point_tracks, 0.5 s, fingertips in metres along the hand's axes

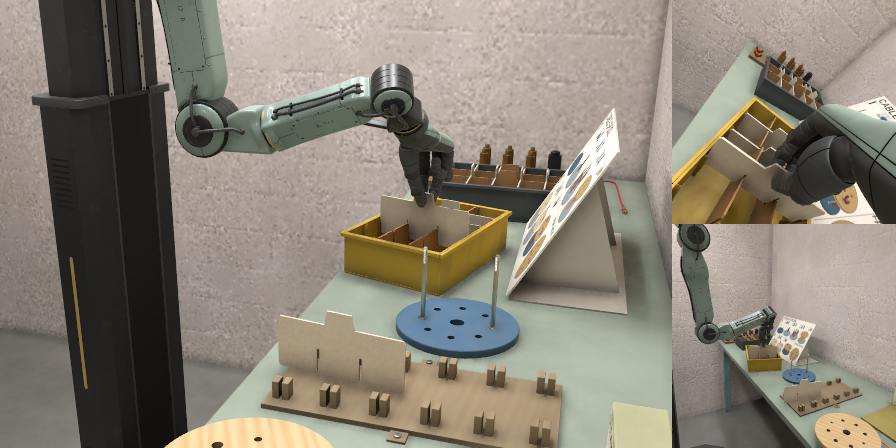R 167 -53 1444, 8 93 36, 57 -34 75, 0, tips 19 48 148, 30 66 149, 8 66 149, -14 51 68. Base. Camera 541, 0 -95 -31
0: (419.9, 134.1, 1.401)
1: (420.0, 196.8, 1.437)
2: (425.0, 193.6, 1.452)
3 thumb: (0.019, 0.048, 0.148)
4 index: (0.030, 0.066, 0.149)
5 middle: (0.008, 0.066, 0.149)
6 ring: (-0.014, 0.051, 0.068)
base: (0.000, 0.000, 0.000)

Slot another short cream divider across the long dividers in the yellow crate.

0: (418.9, 159.1, 1.416)
1: (419.1, 220.7, 1.452)
2: (424.1, 217.2, 1.467)
3 thumb: (0.020, 0.054, 0.146)
4 index: (0.029, 0.063, 0.149)
5 middle: (0.008, 0.063, 0.147)
6 ring: (-0.013, 0.050, 0.068)
